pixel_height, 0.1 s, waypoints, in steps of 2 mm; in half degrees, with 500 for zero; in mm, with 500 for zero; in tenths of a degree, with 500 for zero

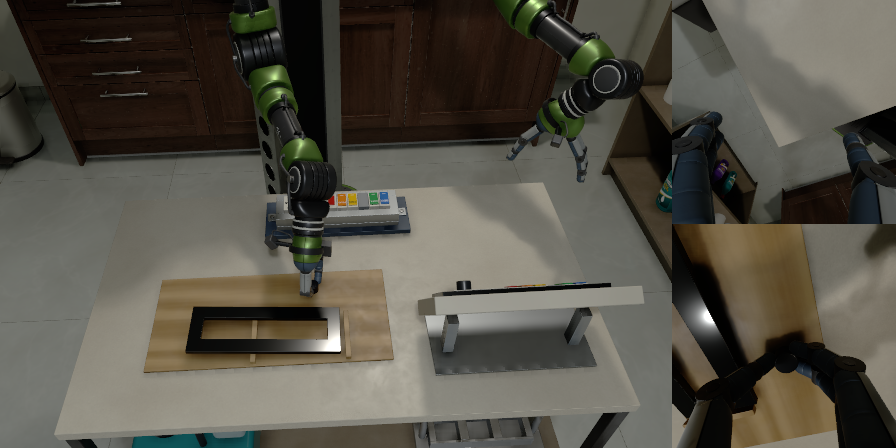R -71 937 734, 0 100 1, 14 0 99, 16, tips 0 -17 145, 12 14 146, -12 18 147. L 434 804 949, 0 100 0, -90 0 43, 126, tips 0 75 145, 12 -74 147, -12 -74 147. Base. Camera 1762, -1 72 70, 100 2 0

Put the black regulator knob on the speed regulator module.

R307258441486514492486t500516494i500489495m500485495 L546162479500500500500 B500500500
